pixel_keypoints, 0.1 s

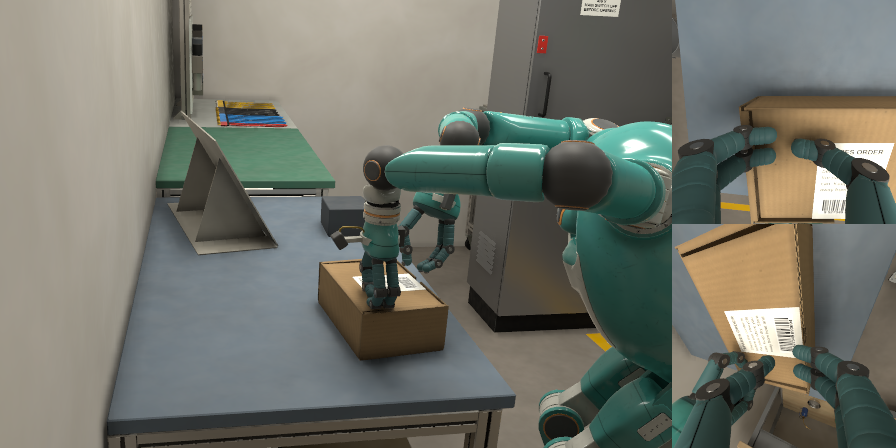R 147 67 1239, -34 94 -6, 89 34 31, 19, tips 0 -19 146, 12 18 147, -12 18 146. L 65 133 1160, -6 95 30, -27 -31 91, 13, tips 0 16 130, 12 -15 131, -12 -15 131. Base. Camera 566, 5 -95 -31

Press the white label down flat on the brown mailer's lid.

R600462500565546497592561502t500487500i500513500m500513500 L543523502534615504541629500t500503503i500496504m500500501 B500500500
